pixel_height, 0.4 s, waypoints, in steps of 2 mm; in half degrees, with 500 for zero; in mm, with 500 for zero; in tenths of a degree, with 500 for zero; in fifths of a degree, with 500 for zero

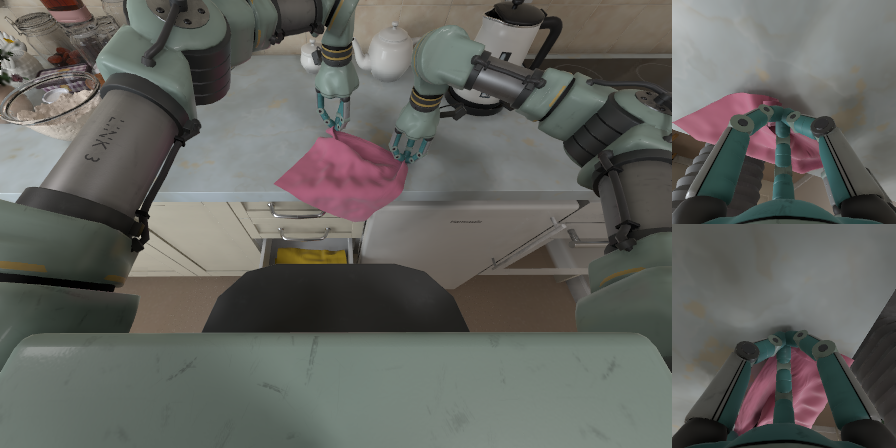R 178 459 462, 2 100 4, -37 4 -93, 0, tips 0 -4 148, 6 4 148, -9 5 146. L 2 413 529, 0 100 0, 51 0 86, 0, tips 0 3 147, 7 -3 147, -6 -5 146. Base. Head 0 60. Camera 1385, 0 87 50, 100 0 0

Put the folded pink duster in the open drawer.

R405156461500500500553t500536470i461477456m537479464 L336122486500500500553t500467473i460522459m538524460 B500500500
